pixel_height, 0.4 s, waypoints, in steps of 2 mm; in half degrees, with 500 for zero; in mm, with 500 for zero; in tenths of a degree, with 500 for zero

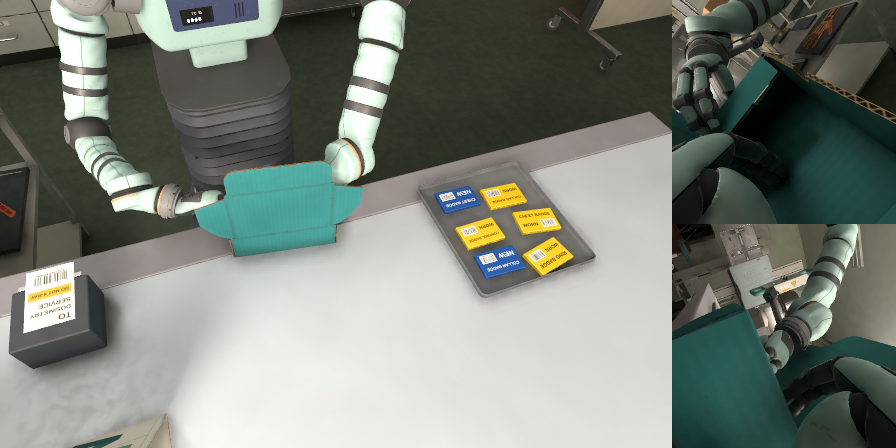R -168 709 512, 65 70 -30, 75 -64 15, 54, tips 13 7 105, 17 75 106, 4 72 105. L -52 747 547, 1 100 -7, 98 1 21, 66, tips 13 0 104, 18 -79 105, 3 -79 105. Base. Camera 1541, 3 81 59, 100 -3 0

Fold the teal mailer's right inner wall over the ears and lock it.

R236227413499501505479t500506500i500492500m500497500 L298224394500500500496t501498501i500500501m500501501 B500500500
